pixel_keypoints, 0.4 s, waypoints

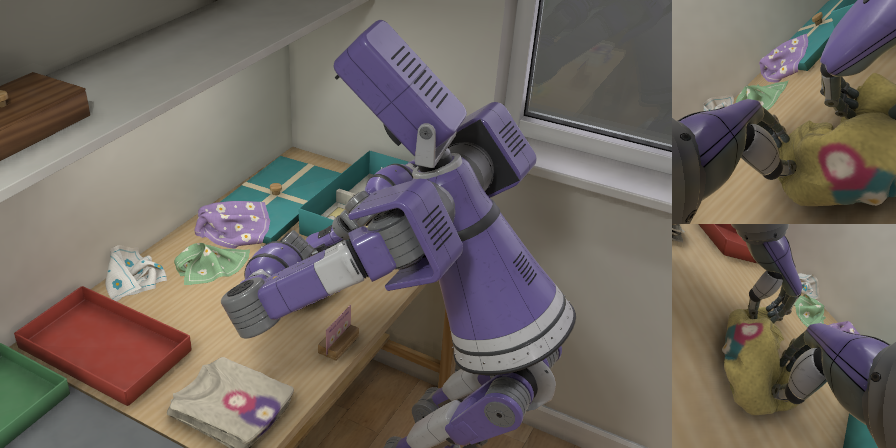R -44 126 2078, -2 83 56, -99 -8 8, 30, tips 15 24 124, 21 69 125, 4 69 125, -13 70 121. L -153 167 2024, -2 82 57, 64 45 -62, 30, tips 15 -24 124, 21 -69 126, 4 -69 125, -13 -69 122. Base. Camera 1281, 0 -83 -55

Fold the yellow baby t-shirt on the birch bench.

R482517502493576502471574502t500500500i500500500m500500500r500500500 L437544502445610500431593503t500500500i500500500m500500500r500500500 B500500500
